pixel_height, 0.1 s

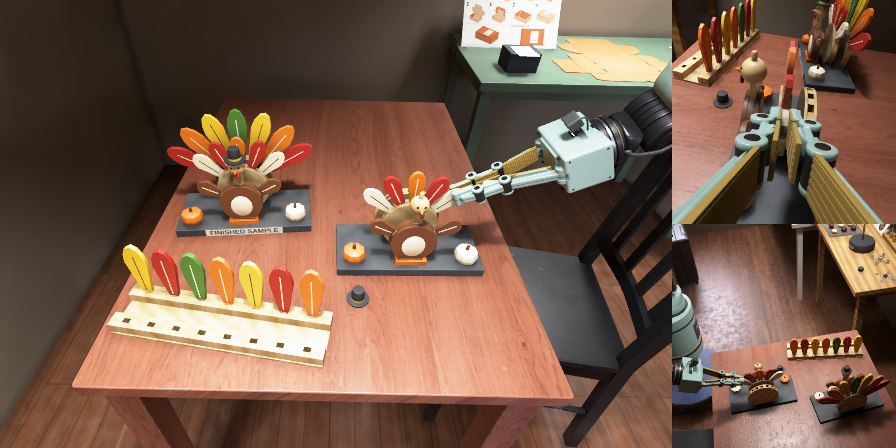R 256 459 630, -89 45 -1, -1 0 100, 6. Base. Camera 616, 1 65 76, 100 -2 0

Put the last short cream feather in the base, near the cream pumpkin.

R462192156500500500517 B500500500
